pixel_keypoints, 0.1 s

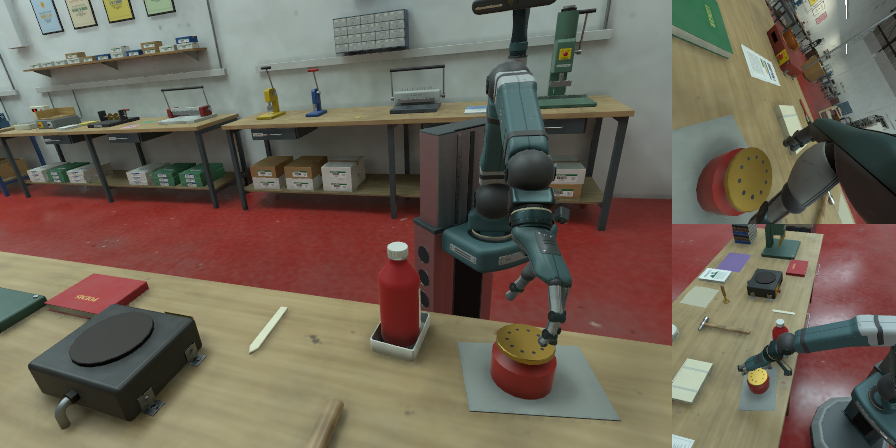R 313 146 619, -18 92 35, 8 37 -92, 96, tips 15 -12 123, 21 102 125, 4 107 126. Camera 556, -10 -91 -41

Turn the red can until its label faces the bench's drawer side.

R718556517672622514710688517t500500500i500504498m500501500
